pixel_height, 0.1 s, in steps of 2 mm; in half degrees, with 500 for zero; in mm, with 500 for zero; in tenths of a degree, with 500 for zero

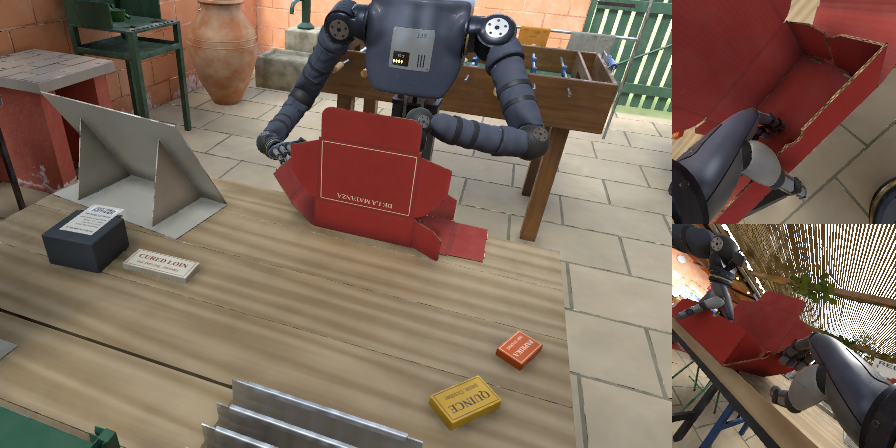R -75 593 1227, 36 51 -78, 21 -86 -46, 37, tips 15 24 123, 21 74 125, 4 77 125, -12 81 122, -27 83 110. L 179 618 1123, 8 99 12, 52 -14 84, 93, tips 15 7 125, 21 -100 126, 4 -102 124, -12 -95 121, -28 -96 106. Base. Camera 1422, 3 52 85, 100 -5 0

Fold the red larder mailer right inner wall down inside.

R301169425504487502512t499493501i500503500m499500501r500497500l500497500 L392206399503500498498t500499501i500500500m501502502r500500500 B500500500
